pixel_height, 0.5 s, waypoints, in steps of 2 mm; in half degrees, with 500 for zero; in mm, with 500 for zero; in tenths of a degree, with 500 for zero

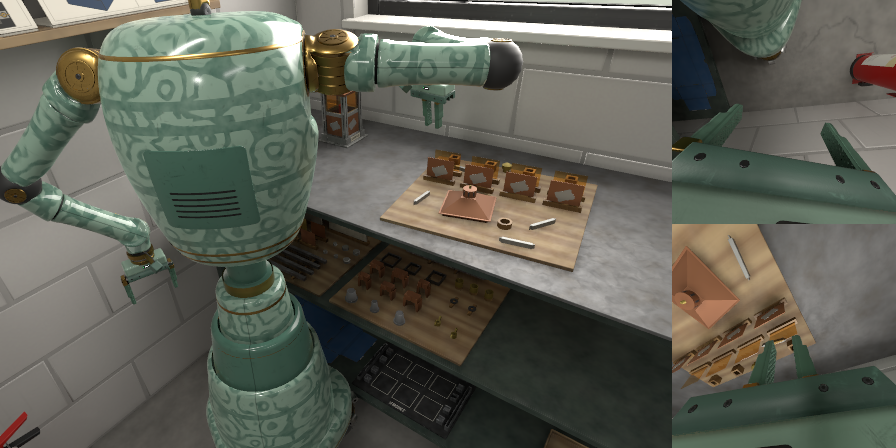R 242 453 1195, 11 99 10, -67 0 74, 24. L -580 851 1006, -1 100 1, -83 0 -55, 110. Base. Camera 1497, -3 54 84, 100 6 0

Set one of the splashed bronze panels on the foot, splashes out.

R498140510503570493500 L153290323 B500500500
